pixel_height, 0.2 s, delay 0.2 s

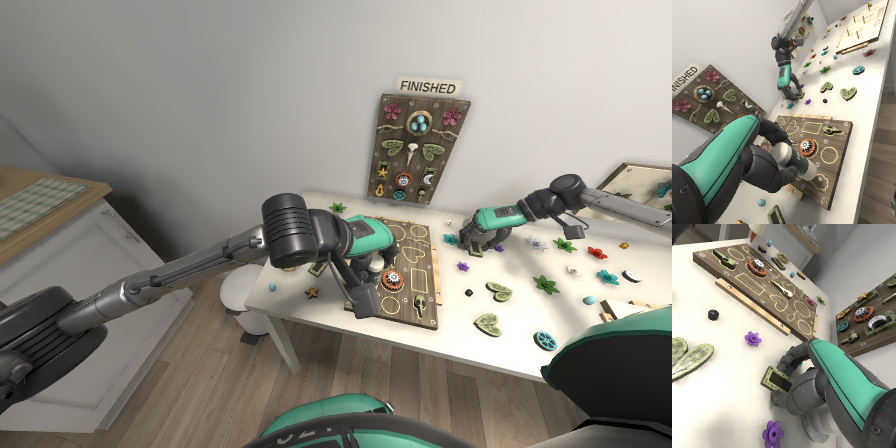R 395 482 387, -1 100 -1, -97 -1 24, 29, tips 15 25 125, 23 69 126, 7 69 126, -10 41 61, -22 40 55. L 74 351 230, 15 98 10, -79 18 -58, 28, tips 15 -25 124, 24 -68 125, 6 -68 125, -10 -43 56, -22 -42 51. Base. Head -12 42. Camera 497, 1 72 69, 100 -1 0

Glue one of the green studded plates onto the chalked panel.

R472238053500500500485t500507499i500497500m500496499r500500500l500500500 L359273159500500500485t500491498i499503500m500504498r500500500l501501501 B500500500 E500499
